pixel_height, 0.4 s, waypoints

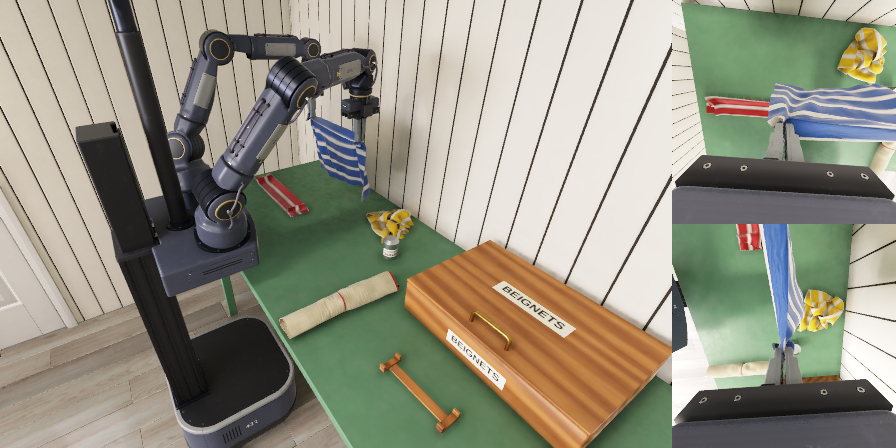R 71 402 1121, 0 100 1, 85 -1 52, 3. L -94 403 1388, 0 100 0, 53 0 -85, 3. Base. Camera 794, 0 55 84, 100 1 0

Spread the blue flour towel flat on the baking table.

R359137392500500500501 L311112392500500500501 B424425499
